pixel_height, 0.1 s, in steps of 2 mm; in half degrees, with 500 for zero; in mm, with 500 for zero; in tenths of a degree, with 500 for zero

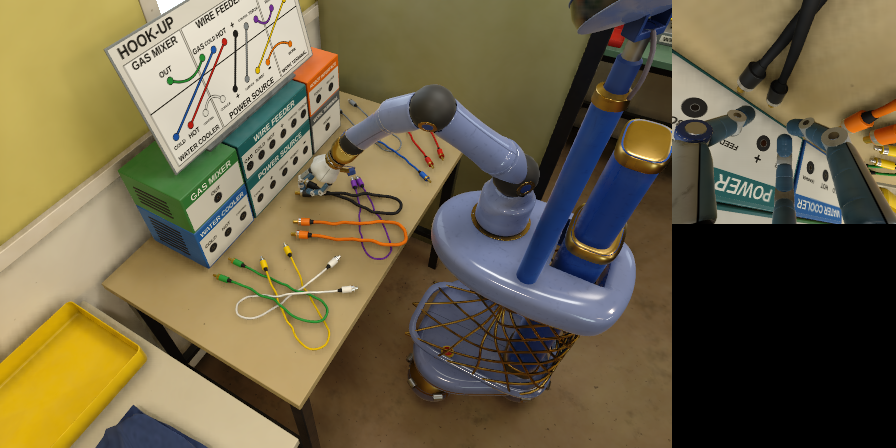R -130 1041 1032, -57 81 14, -24 -1 -97, 29, tips 0 -44 147, 10 6 147, -10 6 146. Base. Camera 1911, -3 76 64, 100 4 0

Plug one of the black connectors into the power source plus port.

R306185435501500500501t500499499i500500499m500500499 B500500500
